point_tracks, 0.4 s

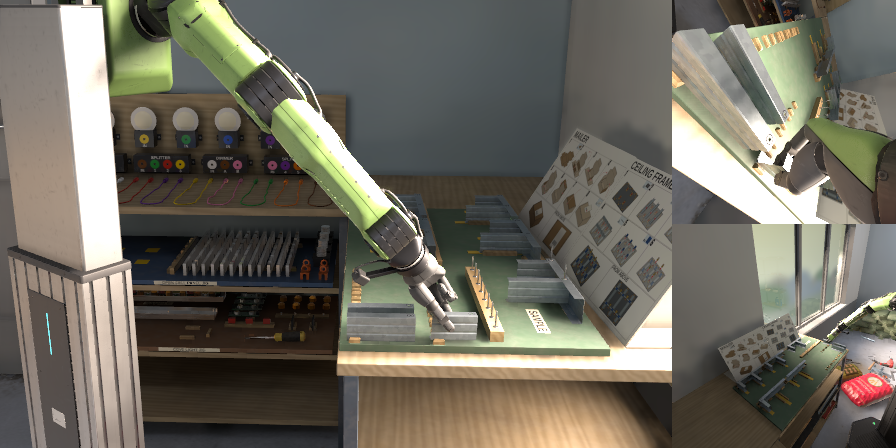R 196 174 1292, 55 84 0, 16 -10 98, 0, tips 15 39 124, 26 50 126, 6 52 124, -10 42 57. Base. Camera 579, 0 -96 -28
0: (409.6, 265.1, 1.293)
1: (447.1, 323.9, 1.283)
2: (447.2, 321.2, 1.302)
3: (0.015, 0.039, 0.124)
4: (0.026, 0.050, 0.126)
5: (0.006, 0.052, 0.124)
6: (-0.010, 0.042, 0.057)
base: (0.000, 0.000, 0.000)

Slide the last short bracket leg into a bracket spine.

0: (414.5, 251.8, 1.276)
1: (449.2, 312.6, 1.274)
2: (448.6, 309.7, 1.294)
3: (0.018, 0.060, 0.115)
4: (0.021, 0.038, 0.121)
5: (0.005, 0.045, 0.121)
6: (-0.010, 0.042, 0.056)
base: (0.000, 0.000, -0.001)
